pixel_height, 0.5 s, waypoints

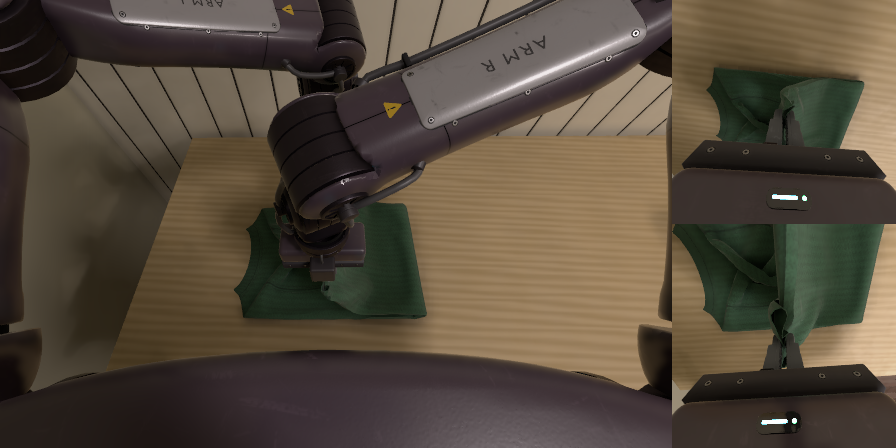R -15 440 178, 1 100 -1, 100 -1 1, 6. L -14 439 378, 0 100 0, 100 0 1, 5. Base. Head 0 58. Camera 602, 0 85 53, 100 0 0

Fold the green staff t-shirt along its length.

R326272161500500500501 L328178163500500500495 B500498500 E499500
